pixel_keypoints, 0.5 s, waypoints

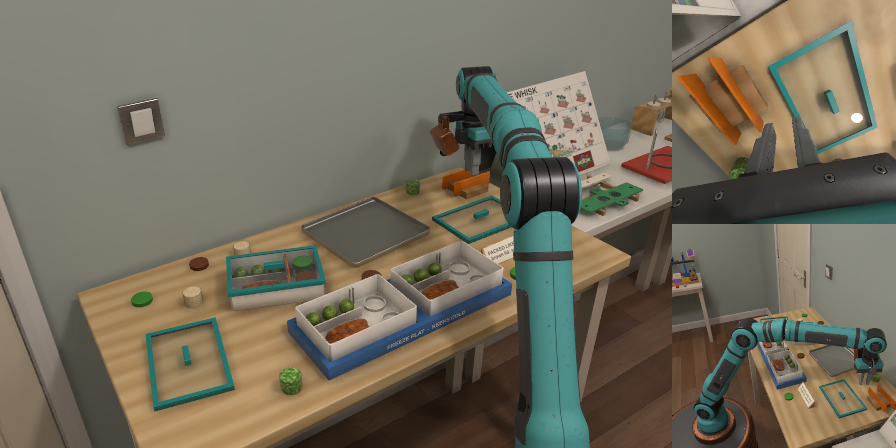R 359 -147 1610, 6 89 45, 28 42 -86, 22. Base. Camera 812, -4 -86 -51

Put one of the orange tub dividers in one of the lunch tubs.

R640353537631410538642418542 B500500500
